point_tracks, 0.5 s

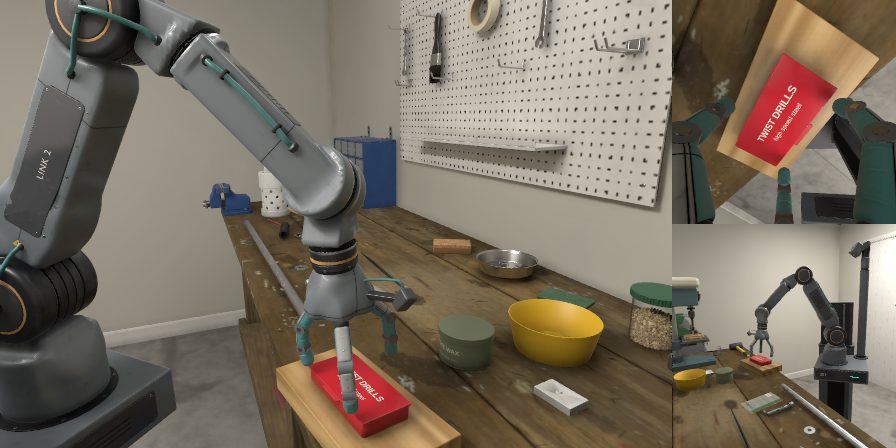R 18 193 586, 13 95 30, -86 25 -44, 120, tips 0 -68 146, 59 34 147, -58 34 147. Camera 421, -4 -97 -25
0: (337.2, 285.4, 0.550)
1: (389.9, 346.1, 0.617)
2: (302.0, 387.5, 0.555)
3: (0.000, -0.068, 0.146)
4: (0.059, 0.034, 0.147)
5: (-0.058, 0.034, 0.147)

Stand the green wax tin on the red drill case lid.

0: (369.2, 257.1, 0.584)
1: (429.4, 293.4, 0.661)
2: (361.4, 352.6, 0.610)
4: (0.059, 0.035, 0.147)
